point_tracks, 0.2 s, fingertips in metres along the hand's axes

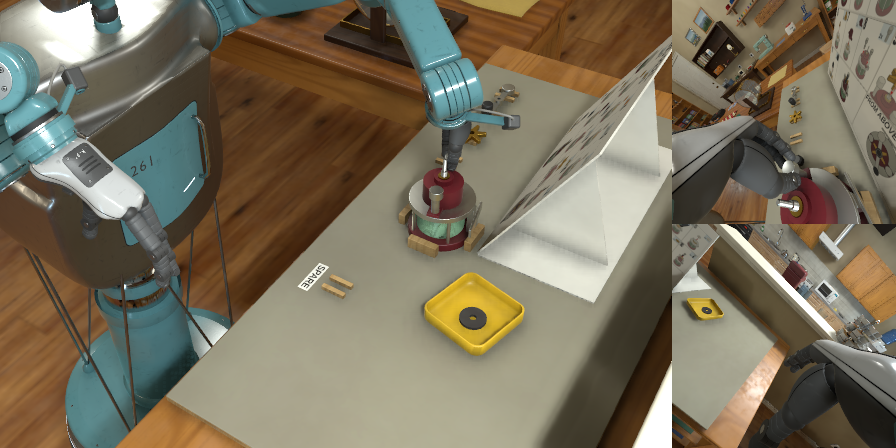R -228 28 902, 3 73 68, 83 36 -42, 96, tips 15 -12 123, 21 106 124, 4 106 125. L 182 -107 1297, 3 73 68, -9 68 -73, 15, tips 16 -31 124, 24 -61 126, 6 -61 125. Base. Camera 944, -3 -73 -68
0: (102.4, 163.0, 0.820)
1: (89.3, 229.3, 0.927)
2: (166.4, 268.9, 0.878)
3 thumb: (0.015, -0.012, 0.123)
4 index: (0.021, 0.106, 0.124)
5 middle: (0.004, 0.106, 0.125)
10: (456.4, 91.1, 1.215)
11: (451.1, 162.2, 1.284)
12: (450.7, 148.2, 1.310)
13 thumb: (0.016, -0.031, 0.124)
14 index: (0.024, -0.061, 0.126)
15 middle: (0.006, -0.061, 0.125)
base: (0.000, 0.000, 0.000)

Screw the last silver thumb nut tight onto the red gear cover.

0: (102.2, 162.7, 0.820)
1: (89.1, 229.1, 0.927)
2: (166.2, 268.7, 0.878)
10: (456.2, 91.1, 1.215)
11: (448.0, 158.6, 1.291)
12: (453.5, 151.5, 1.304)
13 thumb: (0.017, -0.050, 0.118)
14 index: (0.022, -0.052, 0.122)
15 middle: (0.006, -0.053, 0.121)
